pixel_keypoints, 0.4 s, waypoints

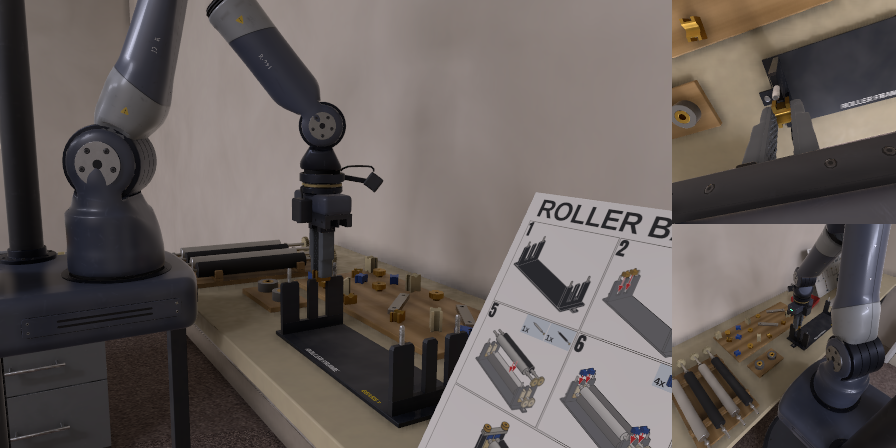R -23 70 962, -1 99 17, 48 15 -87, 16. Base. Camera 337, 0 -99 -17

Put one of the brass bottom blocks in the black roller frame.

R486462501480570497489577505 B500500500
